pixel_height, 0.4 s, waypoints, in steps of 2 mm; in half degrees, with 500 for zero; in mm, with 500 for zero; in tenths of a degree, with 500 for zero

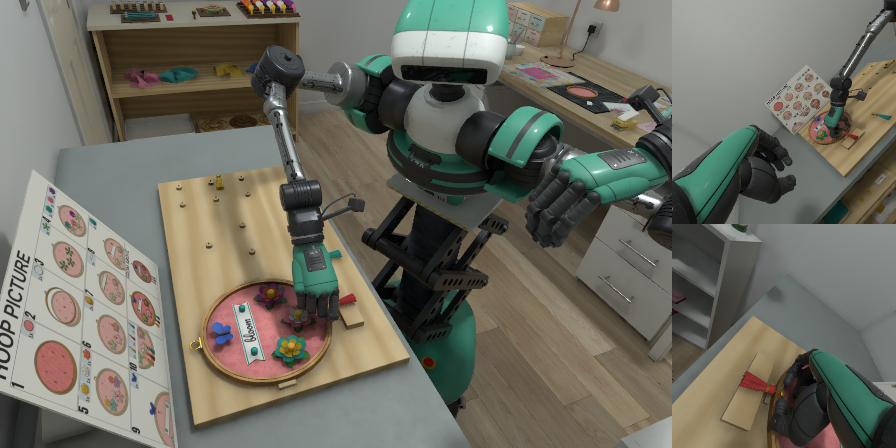R 15 651 571, 4 100 -1, 29 -2 -96, 10, tips 18 29 107, 18 64 108, 7 44 71, -10 41 61, -22 39 57. L 291 347 457, -26 97 -2, 96 26 13, 12, tips 15 -33 125, 21 -60 125, 4 -60 126, -12 -61 122, -28 -63 109. Base. Camera 1504, 4 61 79, 100 -6 0

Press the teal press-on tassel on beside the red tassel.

R323309427500500500499t500500500i500500500m500499503r500498504l500500503 L545227578500500500501t500500500i500500500m500500500r500500500l500500500 B500500500
